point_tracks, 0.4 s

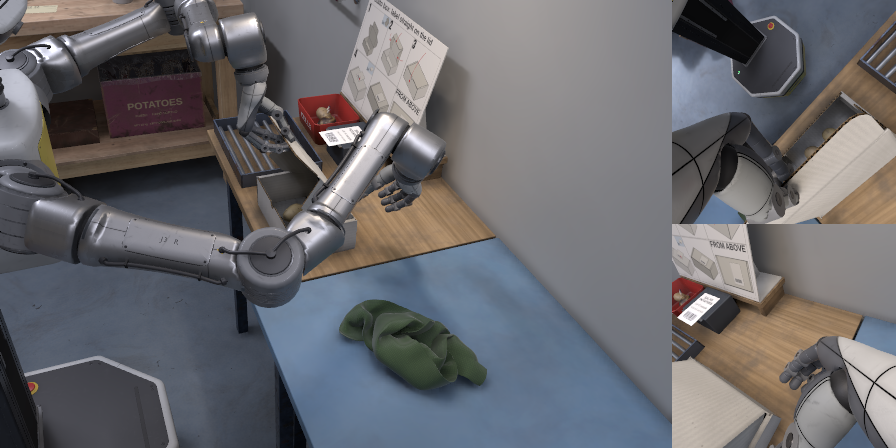R 74 -58 1350, -69 40 61, 67 2 75, 75, tips 11 5 134, 24 96 135, 7 97 135, -11 97 131. L -106 -169 1346, 71 55 44, 68 -70 -21, 0, tips 17 -39 133, 25 -52 135, 5 -52 132, -11 -51 131. Base. Camera 924, 4 -80 -60
0: (415.0, 168.9, 1.278)
1: (356.0, 193.8, 1.315)
2: (384.8, 196.0, 1.386)
3: (0.011, 0.005, 0.134)
4: (0.024, 0.096, 0.135)
5: (0.007, 0.097, 0.135)
6: (-0.011, 0.097, 0.131)
10: (238.9, 104.2, 1.294)
11: (287.0, 137.5, 1.344)
12: (280.6, 144.5, 1.348)
13: (0.017, -0.039, 0.133)
14: (0.025, -0.052, 0.135)
15: (0.005, -0.052, 0.132)
16: (-0.011, -0.051, 0.131)
base: (0.000, 0.000, 0.000)

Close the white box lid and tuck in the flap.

0: (403.0, 186.1, 1.369)
1: (345.1, 175.3, 1.406)
2: (365.9, 198.4, 1.474)
10: (239.1, 104.3, 1.295)
11: (287.2, 137.6, 1.345)
12: (280.8, 144.6, 1.349)
13: (0.019, -0.074, 0.116)
14: (0.018, -0.028, 0.122)
15: (0.005, -0.047, 0.129)
16: (-0.011, -0.045, 0.128)
